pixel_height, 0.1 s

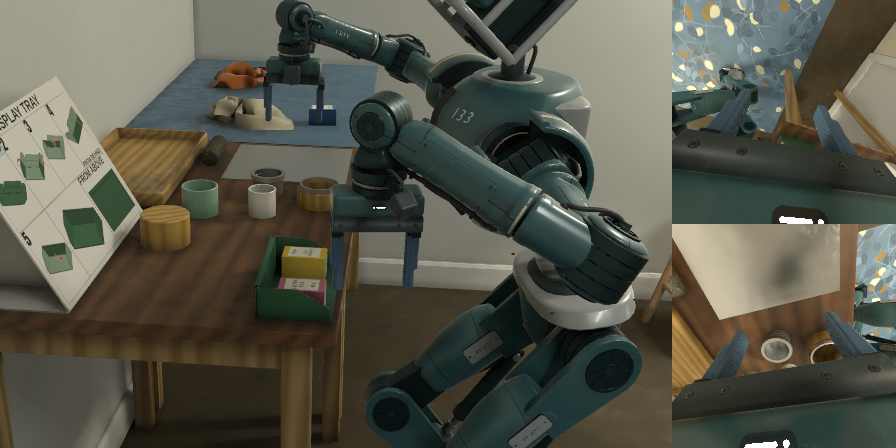R -76 525 1902, 0 100 0, 100 0 -9, 96. L 60 507 1072, -1 100 0, -100 -1 -9, 79. Base. Camera 668, 1 37 93, 100 -3 0

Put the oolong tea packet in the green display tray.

R293115142500500500500 L371277161500500500500 B498469527
